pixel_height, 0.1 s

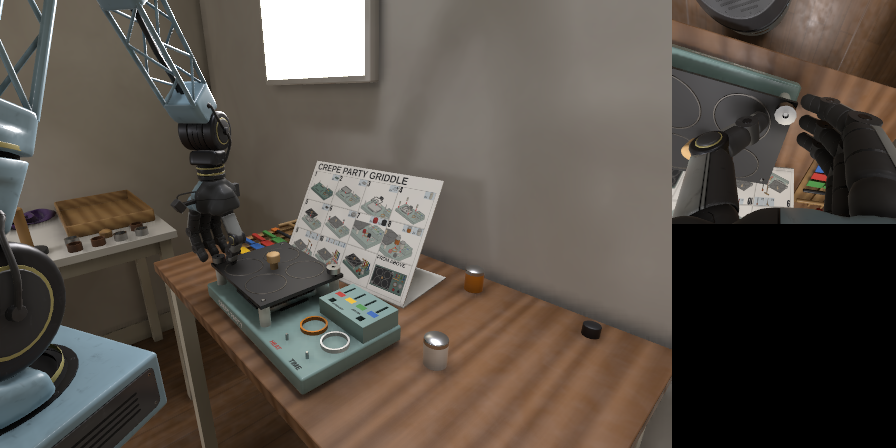R -279 364 836, -1 100 1, -78 -2 62, 41, tips 0 -33 176, 30 30 178, 0 31 178, -30 31 178. Base. Camera 484, -1 34 94, 100 3 0

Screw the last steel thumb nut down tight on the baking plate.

R220250120500455501499t500500500i500500500m500501500r500499500 B500500500
